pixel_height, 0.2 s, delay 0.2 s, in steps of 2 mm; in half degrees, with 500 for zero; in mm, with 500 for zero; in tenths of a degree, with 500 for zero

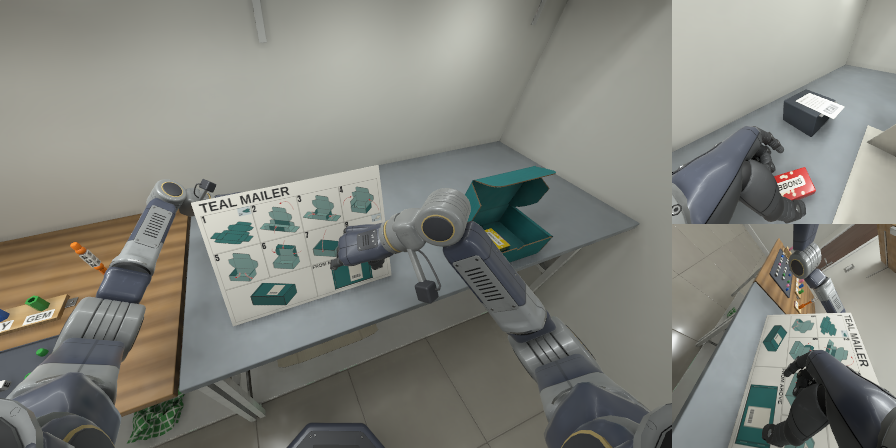R 41 452 321, -1 94 34, -100 0 -2, 50, tips 15 3 124, 16 91 126, 6 44 74, -10 40 66, -21 39 59. L -238 530 543, 60 79 -13, -21 0 -98, 49, tips 15 -3 125, 15 -91 125, 6 -43 74, -10 -40 66, -22 -39 59. Base. Camera 1395, 0 71 71, 100 0 0

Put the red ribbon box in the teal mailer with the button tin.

R354265471500500500501t500500500i500500500m500500499r500500500l500500500 L257224423500500500494t500497500i500504500m500500500r500500500l500500500
